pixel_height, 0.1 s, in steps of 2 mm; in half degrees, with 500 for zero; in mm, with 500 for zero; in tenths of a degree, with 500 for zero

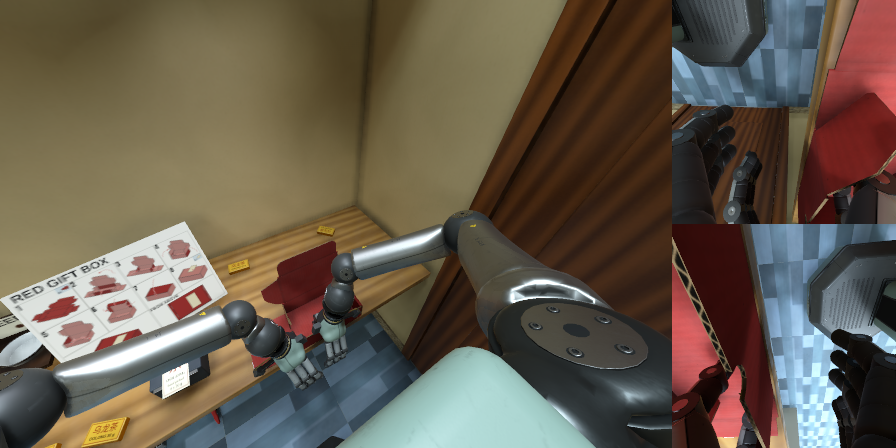R -35 751 302, -19 98 -9, 51 2 -86, 99, tips 0 -60 144, 23 55 147, 0 56 147, -23 55 147. L -92 747 254, 30 94 13, -45 2 89, 96, tips 0 55 146, 23 -59 147, 0 -59 147, -23 -59 147. Base. Camera 1549, 0 66 75, 100 0 0

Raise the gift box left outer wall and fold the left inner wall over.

R326342399495500496489t500508501i500495500m500496500r500495500 L300349409498500499526t500518498i500489500m500489500r500489500 B500500500
